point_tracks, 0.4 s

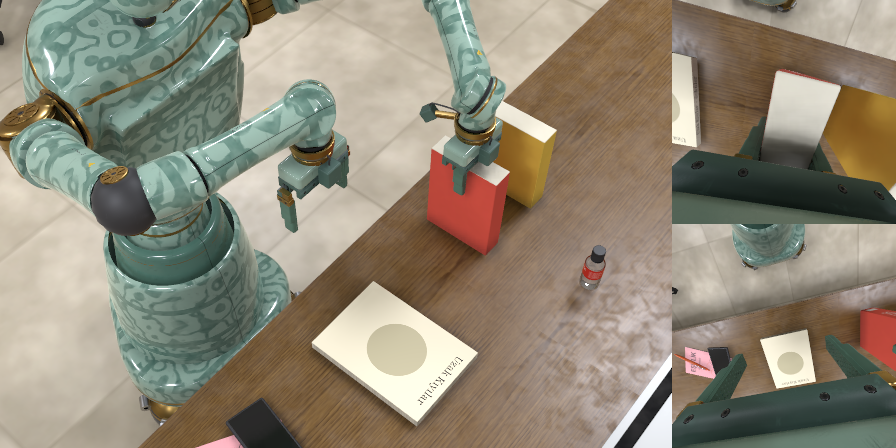R -31 -36 1460, 4 61 79, 66 -61 44, 110. L 238 -81 1621, 4 61 79, 66 -61 44, 42. Camera 1388, -4 -62 -79
0: (311.4, 150.3, 1.366)
1: (288.3, 225.0, 1.431)
2: (341.9, 177.1, 1.489)
10: (472.8, 131.8, 1.527)
11: (477.4, 168.1, 1.635)
12: (457.0, 188.3, 1.607)

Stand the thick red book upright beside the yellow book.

0: (311.3, 150.2, 1.366)
1: (288.2, 224.9, 1.432)
2: (341.8, 177.0, 1.489)
10: (472.9, 132.4, 1.528)
11: (482.7, 163.4, 1.644)
12: (451.4, 194.2, 1.602)
